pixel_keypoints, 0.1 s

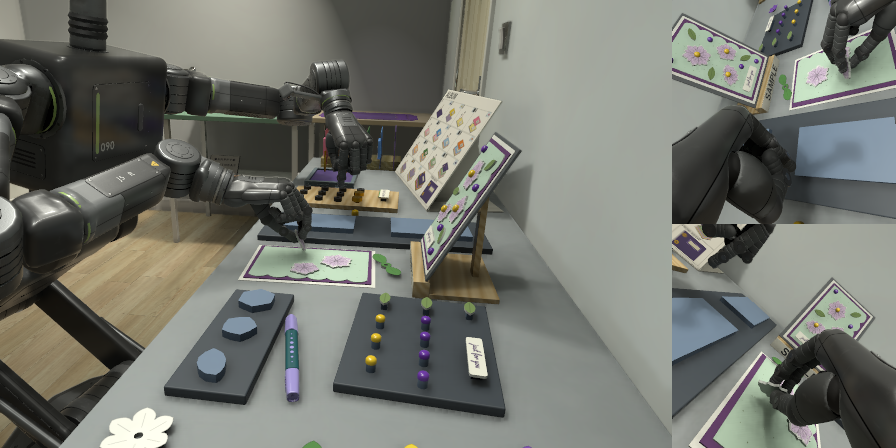R -67 16 823, 49 81 32, 86 -50 -4, 1, tips 16 39 124, 24 55 126, 7 55 125, -10 41 62, -21 40 56. L 11 -85 969, -2 95 32, -42 -30 86, 0, tips 21 -44 80, 17 -48 124, 7 -44 74, -10 -40 66, -22 -39 60. Base. Camera 325, 3 -95 -32

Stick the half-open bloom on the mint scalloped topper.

R422424499456517499464510499t500503499i500498499m500498499r500500501l500500500 L506345500t500500500i500501500m500500500r500501501l500500500 B500500500
